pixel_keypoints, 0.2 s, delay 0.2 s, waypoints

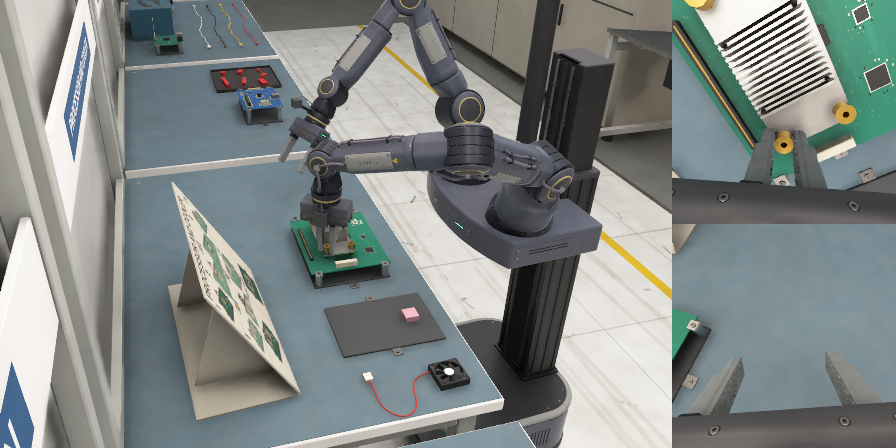R -120 -166 1801, -50 86 5, -63 -41 67, 78. L -21 51 1534, 0 85 52, 95 16 -26, 17. Base. Camera 908, 0 -86 -52

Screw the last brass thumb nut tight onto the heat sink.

R477351500466417500445399500 L490465501491536498489529503 B500499500
